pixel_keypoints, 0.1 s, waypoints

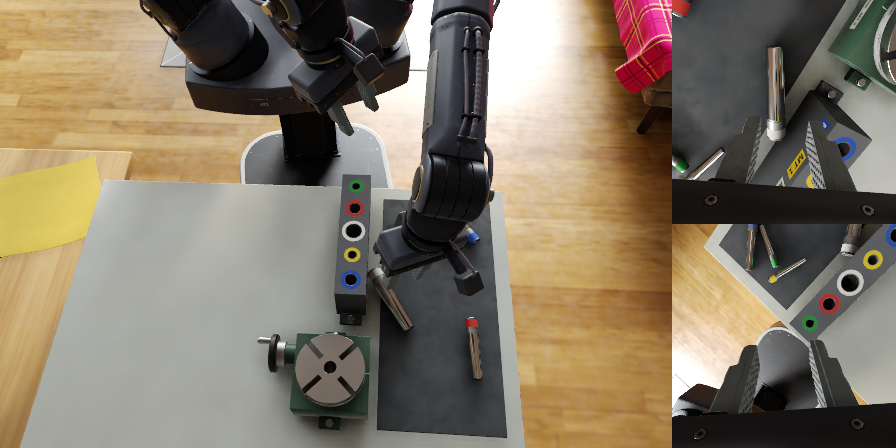R 30 -150 763, 31 46 83, -70 70 -13, 38. L 98 75 814, -13 51 85, -91 27 -30, 35. Camera 874, -5 -48 -88

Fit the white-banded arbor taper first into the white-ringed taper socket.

R493242500535313501506357501 L570529574537599563573576565
